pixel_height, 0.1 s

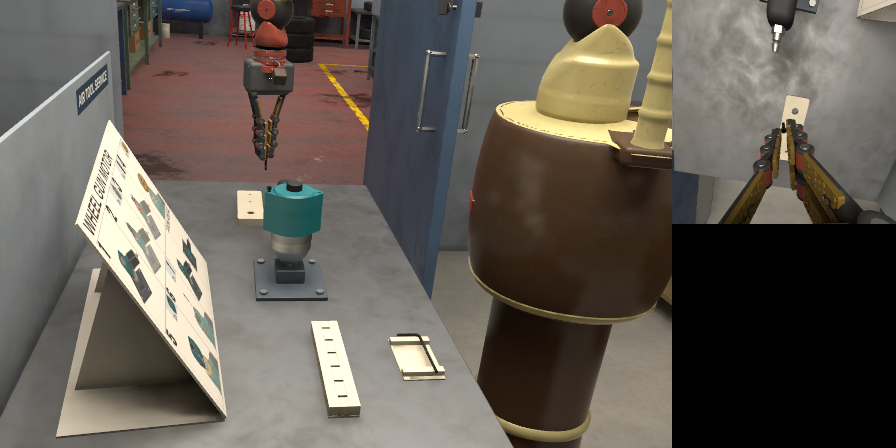R -118 372 1267, -1 100 2, -93 -1 -37, 7. Base. Camera 527, 3 39 92, 100 -8 0

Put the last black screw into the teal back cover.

R272142181499500499493 B500500500
